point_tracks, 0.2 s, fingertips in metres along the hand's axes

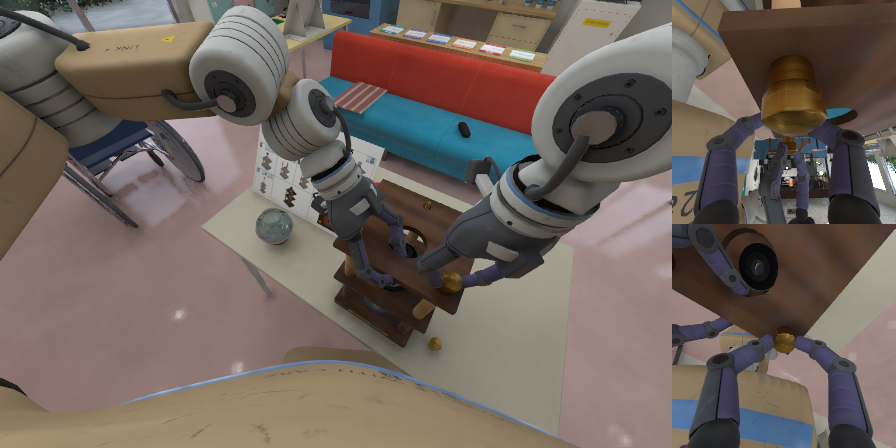R 155 75 312, 0 58 81, 100 2 -1, 21, tips 0 -18 145, 0 19 145. L 88 61 358, 54 73 42, 55 -68 49, 32, tips 0 24 146, 0 -25 146. Base. Head 4 54. Camera 635, 0 -59 -81
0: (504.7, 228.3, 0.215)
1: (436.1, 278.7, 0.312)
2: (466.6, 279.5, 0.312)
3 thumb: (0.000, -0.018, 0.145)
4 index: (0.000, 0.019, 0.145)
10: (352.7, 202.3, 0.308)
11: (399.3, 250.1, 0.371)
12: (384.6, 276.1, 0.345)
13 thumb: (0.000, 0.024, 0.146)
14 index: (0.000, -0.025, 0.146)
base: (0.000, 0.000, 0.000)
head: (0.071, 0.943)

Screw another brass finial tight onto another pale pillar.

0: (502.0, 232.1, 0.218)
1: (440.8, 276.6, 0.320)
2: (459.9, 285.6, 0.312)
3 thumb: (0.000, 0.000, 0.136)
4 index: (0.000, -0.012, 0.130)
10: (352.4, 202.1, 0.308)
11: (397.2, 253.5, 0.367)
12: (386.6, 272.1, 0.349)
13 thumb: (0.000, 0.001, 0.138)
14 index: (0.000, 0.008, 0.131)
head: (0.070, 0.942)
